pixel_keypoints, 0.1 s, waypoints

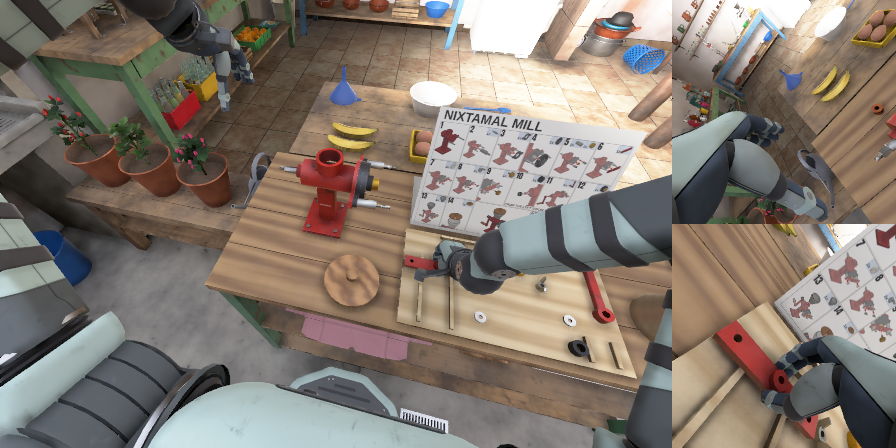R 247 103 636, 0 58 81, 22 -79 57, 22, tips 13 24 104, 19 59 105, 5 58 105, -8 34 52. L -184 -247 493, 0 58 82, -23 80 -56, 81, tips 13 10 103, 18 -89 104, 3 -89 105, -11 -90 102. Base. Camera 607, 0 -57 -82

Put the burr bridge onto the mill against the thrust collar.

R619523500601570506601555493t503527488i498485496m499486494r500500499 L376183500388323500412281500 B500500500
